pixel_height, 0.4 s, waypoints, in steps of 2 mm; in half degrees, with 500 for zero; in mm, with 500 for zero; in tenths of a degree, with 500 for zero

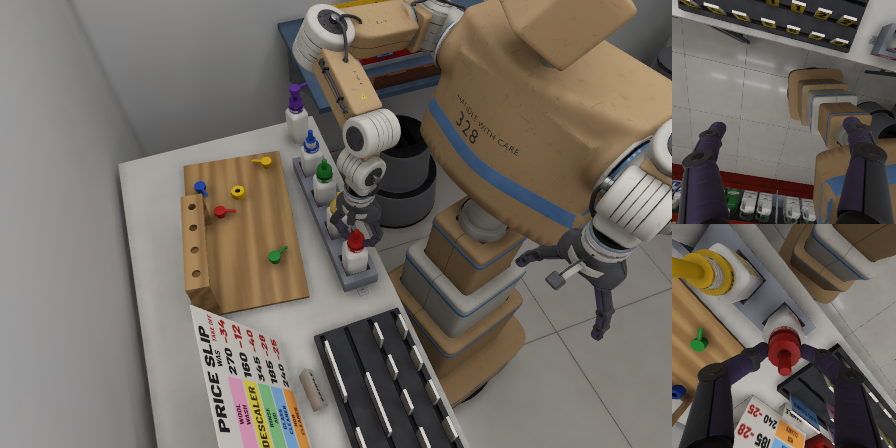R 45 878 565, 0 100 0, 91 0 -42, 29, tips 0 -23 146, 0 23 146. L 344 671 327, 0 100 0, -57 0 82, 126, tips 0 75 146, 0 -74 147. Base. Camera 1876, 0 83 56, 100 0 0

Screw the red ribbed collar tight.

R355237499500549500485t500520493i500471488 L558294603500500500500 B500500500
